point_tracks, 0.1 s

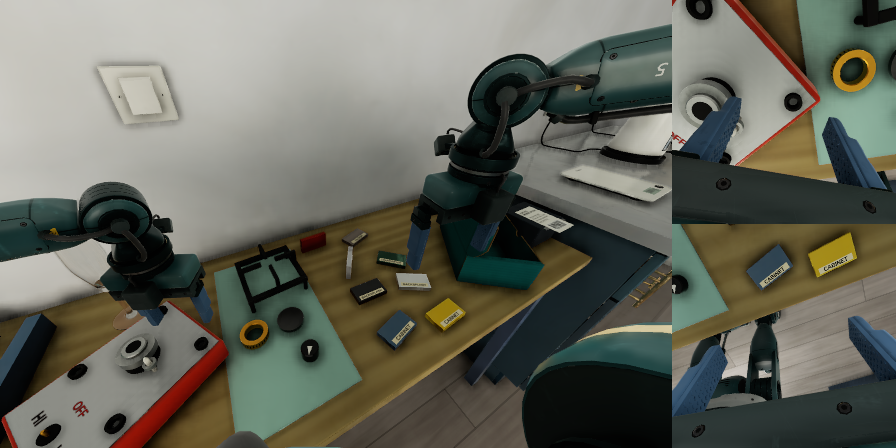R 169 39 354, 0 82 57, 94 -19 27, 110. L -265 157 404, 0 82 57, 100 -4 5, 75. Base. Camera 493, 0 -82 -57
0: (474.1, 174.1, 0.286)
1: (410.2, 259.2, 0.336)
2: (480.8, 240.2, 0.371)
10: (148.8, 263.9, 0.335)
11: (208.6, 312.8, 0.406)
12: (151.8, 315.9, 0.401)
base: (0.000, 0.000, 0.000)

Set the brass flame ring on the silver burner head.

0: (474.0, 174.3, 0.285)
1: (410.1, 259.3, 0.336)
2: (480.7, 240.4, 0.371)
10: (195.0, 264.5, 0.365)
11: (242.3, 312.8, 0.431)
12: (192.4, 309.9, 0.436)
